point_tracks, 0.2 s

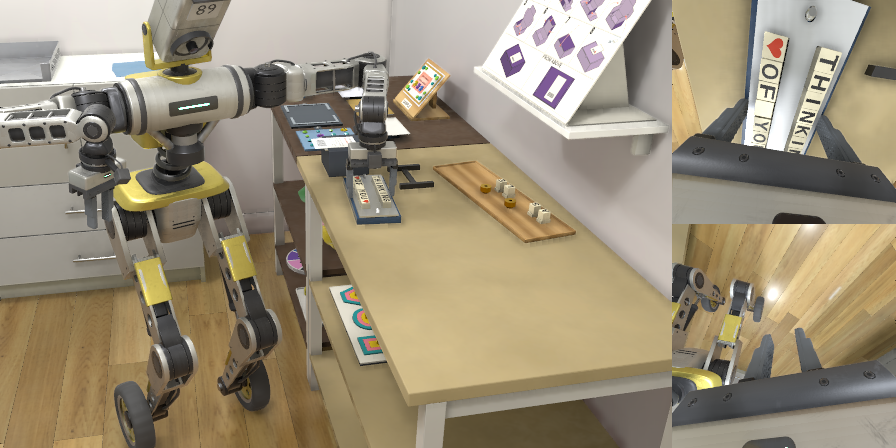R -480 -12 1575, -12 86 50, -49 38 -78, 30. L 86 -80 1894, -1 90 44, 99 -4 11, 91. Base. Camera 792, 1 -90 -44
0: (97.0, 164.4, 1.515)
1: (107.6, 212.8, 1.594)
2: (89.6, 222.0, 1.555)
10: (371.5, 144.0, 1.841)
11: (392.5, 189.3, 1.900)
12: (347.5, 191.1, 1.888)
base: (0.000, 0.000, 0.000)

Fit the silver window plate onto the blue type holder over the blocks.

0: (97.0, 164.4, 1.515)
1: (107.6, 212.8, 1.594)
2: (89.6, 222.0, 1.556)
10: (371.5, 144.4, 1.841)
11: (390.3, 189.8, 1.900)
12: (349.8, 191.4, 1.889)
